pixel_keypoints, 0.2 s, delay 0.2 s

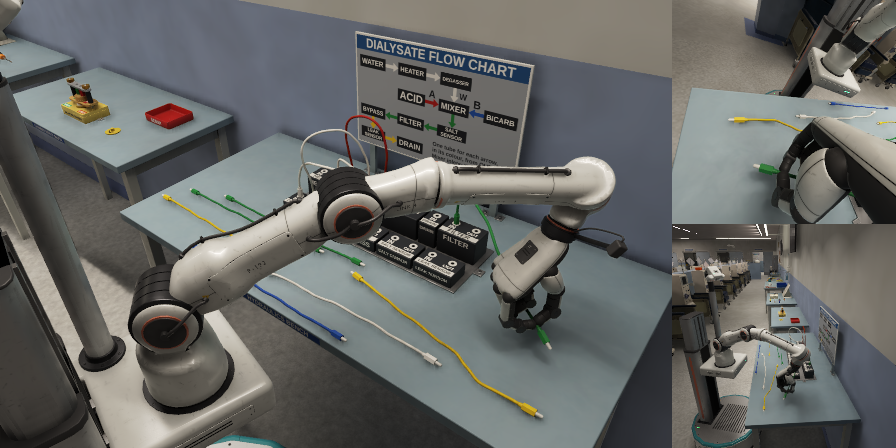R 381 196 1047, 30 80 52, -94 34 2, 0, tips 26 56 154, 27 73 156, 9 62 91, -14 59 81, -31 59 73. Base. Camera 836, -5 -82 -57

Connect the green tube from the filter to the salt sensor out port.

R668555518677610533667613535t501518490i503482488m500502498r500502499l501500500 B500500500
